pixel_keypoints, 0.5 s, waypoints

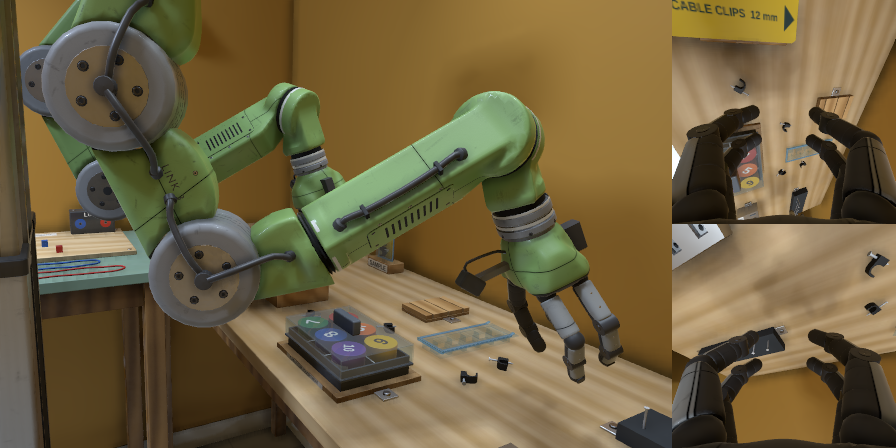R 260 137 568, 40 89 24, -17 -19 97, 55, tips 19 -36 147, 18 35 147, -18 35 146, -18 -35 146. L 6 48 890, 31 92 23, 82 -38 42, 55, tips 18 35 147, 18 -35 147, -18 -35 147, -18 35 146. Base. Camera 333, 4 -98 -19

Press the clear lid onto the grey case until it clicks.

R699543499754706495712662503t500500500i500500500m500500500r500501500 L481444500520527502482554499t500500500i500500499m500500500r500500501 B500500500
